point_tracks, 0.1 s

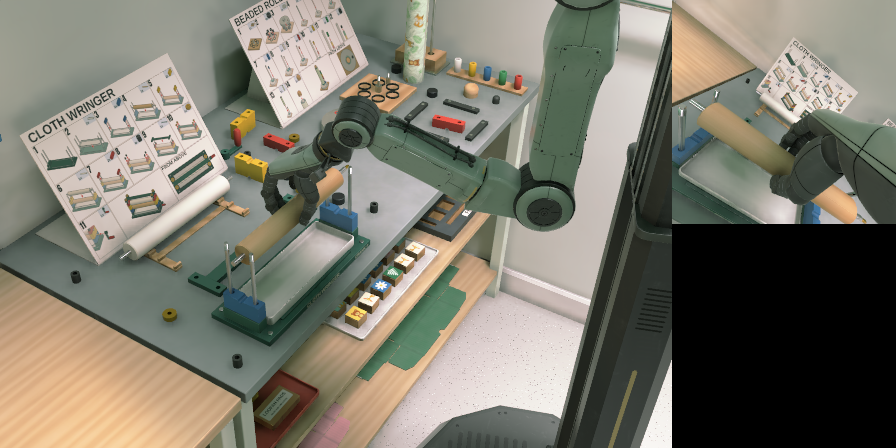R -80 -21 1564, 0 79 62, -83 -34 44, 37, tips 19 33 148, 31 89 150, 8 89 149, -14 51 67. Base. Camera 1119, 0 -79 -62
0: (290.6, 158.8, 1.490)
1: (304.8, 217.1, 1.552)
2: (280.3, 206.9, 1.577)
3: (0.019, 0.033, 0.148)
4: (0.031, 0.089, 0.150)
5: (0.008, 0.089, 0.149)
6: (-0.014, 0.051, 0.067)
base: (0.000, 0.000, 0.000)

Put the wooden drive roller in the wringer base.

0: (291.1, 177.9, 1.516)
1: (302.1, 233.2, 1.581)
2: (284.4, 225.7, 1.599)
3: (0.023, 0.065, 0.136)
4: (0.029, 0.071, 0.146)
5: (0.008, 0.073, 0.145)
